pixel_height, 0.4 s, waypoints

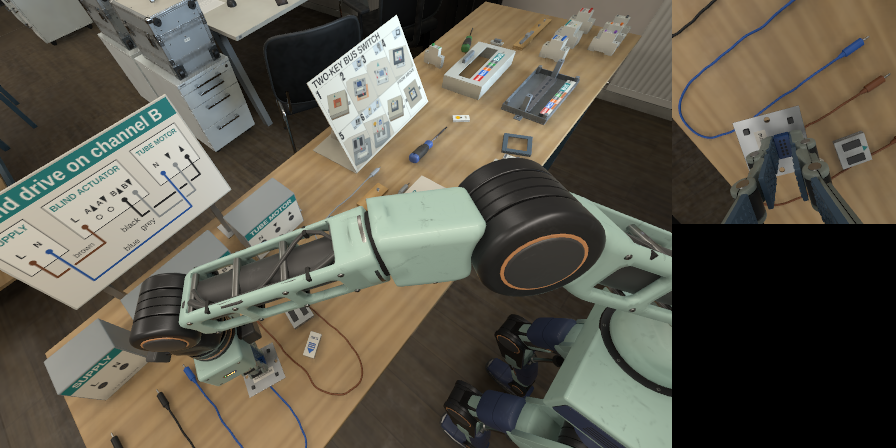R -214 591 107, 0 100 0, -45 0 89, 15. Base. Camera 743, -10 83 55, 99 12 0

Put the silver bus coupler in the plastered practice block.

R255361152500500500495 B485471498
